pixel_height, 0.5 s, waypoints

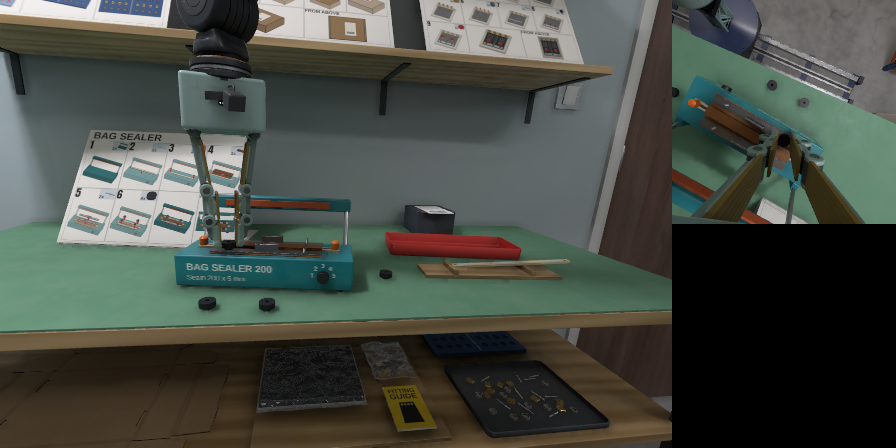R -178 141 518, 0 100 0, -92 0 -39, 22. Base. Camera 237, 1 23 97, 100 -4 0

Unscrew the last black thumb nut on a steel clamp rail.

R227231096501500500515 B500500500
